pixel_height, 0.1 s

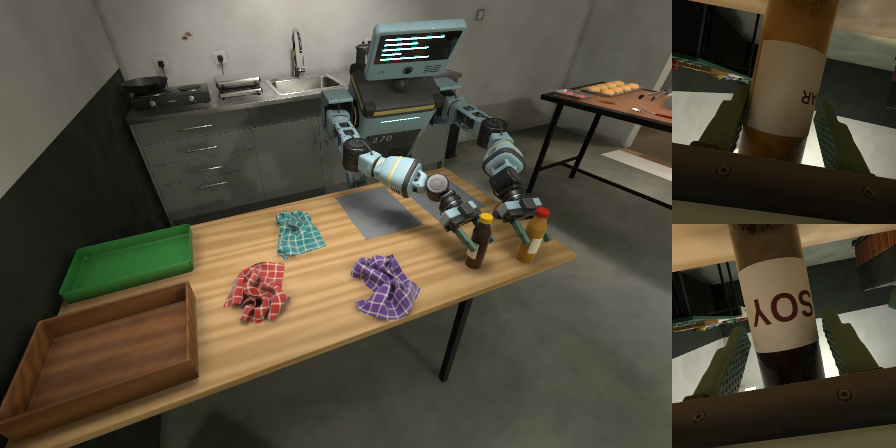R 387 591 702, 45 41 -79, 87 1 50, 63. L 551 597 719, 16 42 -89, 98 1 18, 56. Base. Camera 681, -2 59 81, 100 4 0

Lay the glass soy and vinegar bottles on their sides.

R480242089500500500489 L535238083500500500495 B500500500
